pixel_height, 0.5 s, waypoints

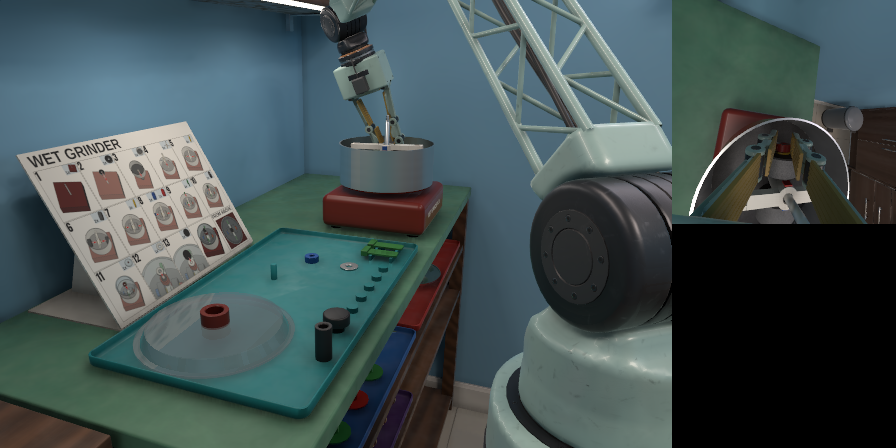R 143 241 1356, 37 93 4, 88 -33 -34, 26. Base. Camera 408, 0 31 95, 100 0 0

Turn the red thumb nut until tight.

R390148169500501499511 B500500500
